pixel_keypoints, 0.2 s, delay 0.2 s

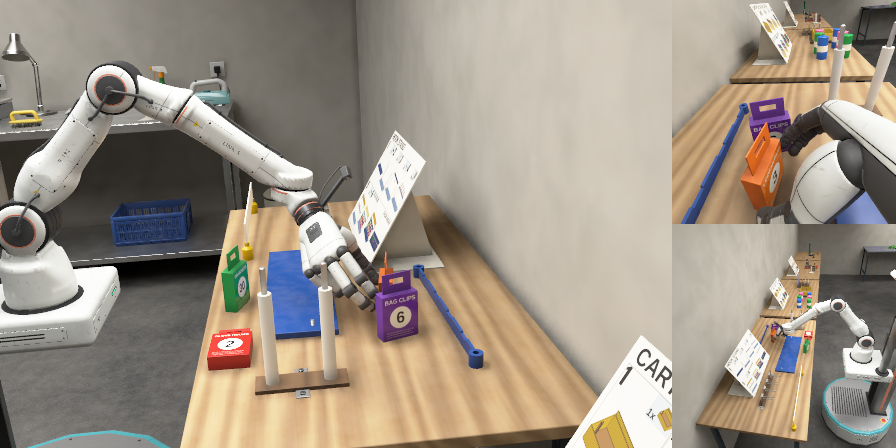R 76 131 1379, 66 73 17, -9 31 -95, 90, tips 21 11 177, 34 122 178, 9 122 178, -14 57 94, -30 55 85. Base. Camera 616, -5 -95 -31

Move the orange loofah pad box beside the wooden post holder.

R507548504547594505545629501t500500500i500501500m500500500r500500500l500500500 B500500500
